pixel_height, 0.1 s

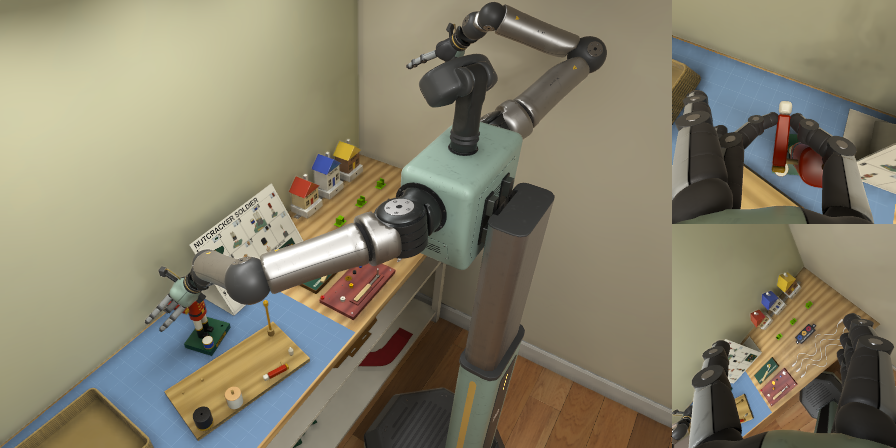R 282 737 1665, -43 77 47, 90 36 24, 126, tips 0 -75 145, 23 74 147, 0 74 147, -23 74 147. L -533 1171 1068, -63 75 21, 32 1 95, 10, tips 0 15 145, 23 -88 140, 0 -13 146, -23 -78 145. Base. Camera 1366, -2 64 77, 100 4 0

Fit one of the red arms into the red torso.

R430069629 L171302197502500506490t500491496i500499499m500516493r500500500 B500500500
